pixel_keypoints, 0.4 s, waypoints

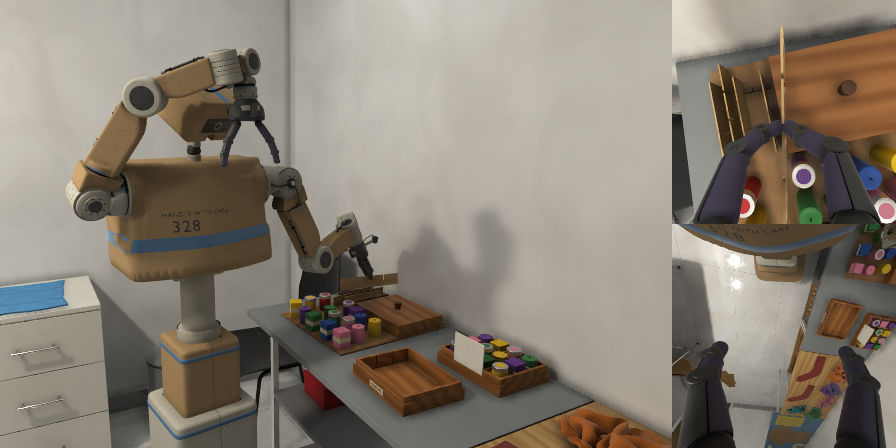R -212 -161 1388, 7 99 10, 80 -12 59, 126, tips 0 -74 146, 0 74 147. L 126 198 2119, 36 86 35, 38 20 -90, 0, tips 0 6 145, 0 -7 146. Base. Camera 781, 1 -98 -21

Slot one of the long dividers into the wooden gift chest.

R411330500388405500440401500 L525550436538596427538594428t500473482i500540469 B500500500
